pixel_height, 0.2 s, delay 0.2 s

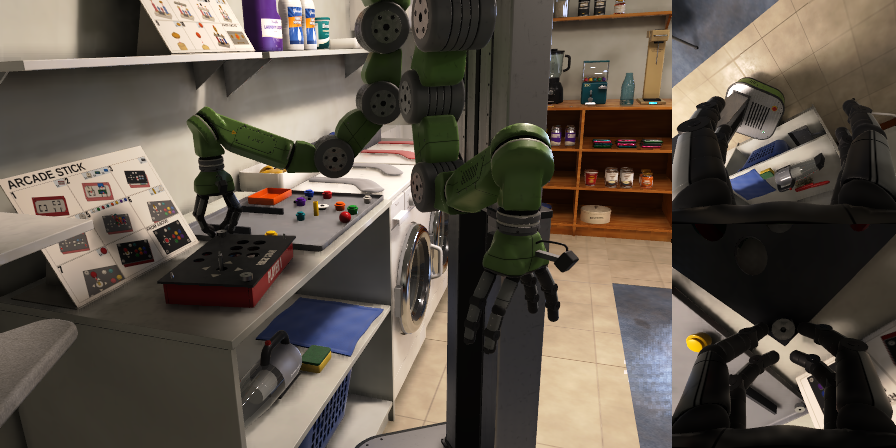R -310 404 1327, 0 100 0, -87 0 -49, 31, tips 18 -24 147, 18 23 147, -18 14 144, -18 -14 144. L 247 401 759, 0 100 0, -81 0 -58, 126, tips 18 74 147, 18 -74 147, -18 -74 147, -18 74 147. Base. Camera 477, -1 29 96, 100 5 0

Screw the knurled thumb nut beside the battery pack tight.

R213229073499394500501t500500500i500501500m500509502r500490502 L512323075 B500500500
